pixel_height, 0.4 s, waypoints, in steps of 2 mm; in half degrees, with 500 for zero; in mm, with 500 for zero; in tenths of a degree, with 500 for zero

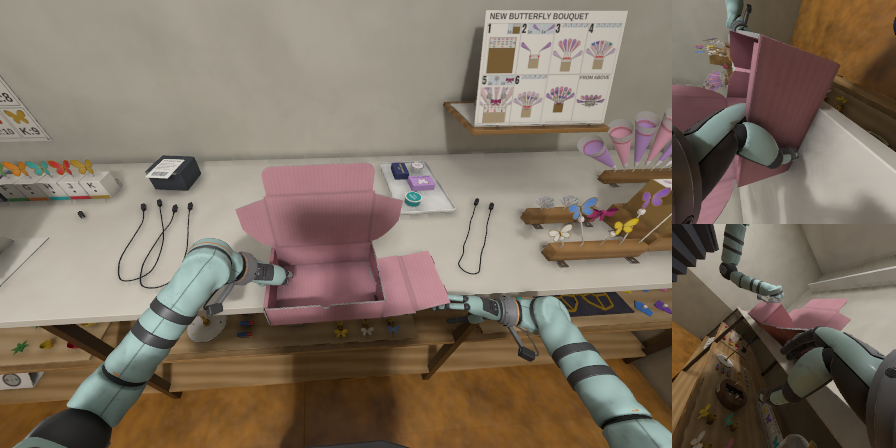R 261 576 285, -70 70 16, -68 -71 16, 57, tips 13 4 104, 17 74 106, 3 74 105. L -141 532 348, -10 88 47, -99 -8 -7, 7, tips 12 -29 104, 17 -46 103, 4 -50 104. Base. Camera 1369, 1 70 71, 100 -1 0

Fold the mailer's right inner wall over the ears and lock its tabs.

R427298427503497514499t500500500i500500500m501500500 L275281413501500500494t502492497i500503499m500500500
